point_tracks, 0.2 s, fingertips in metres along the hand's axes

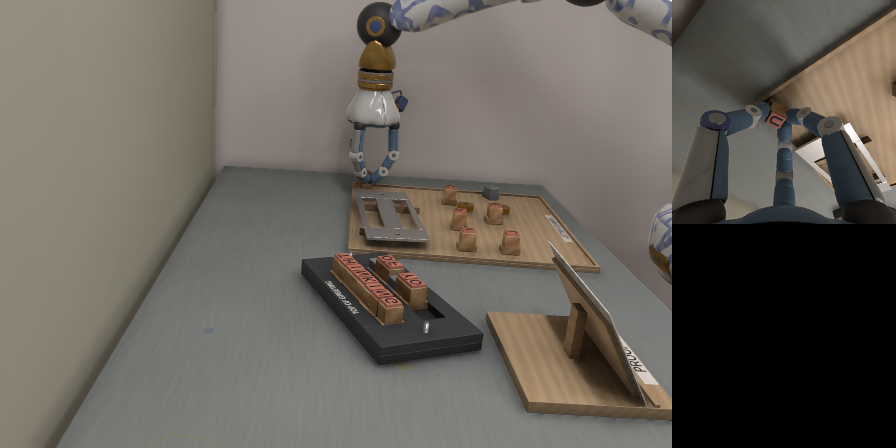R 56 -87 1240, -6 95 32, 40 32 -86, 15, tips 0 -26 146, 8 5 147, -8 6 146. Base. Camera 347, 6 -94 -32
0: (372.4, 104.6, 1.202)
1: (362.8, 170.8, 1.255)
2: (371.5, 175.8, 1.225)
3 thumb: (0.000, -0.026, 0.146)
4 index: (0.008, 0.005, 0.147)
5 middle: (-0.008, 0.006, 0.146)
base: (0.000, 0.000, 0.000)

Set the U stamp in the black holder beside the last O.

0: (372.5, 103.0, 1.201)
1: (364.6, 170.3, 1.248)
2: (369.7, 173.2, 1.231)
3 thumb: (0.000, -0.020, 0.144)
4 index: (0.005, 0.000, 0.144)
5 middle: (-0.006, 0.001, 0.144)
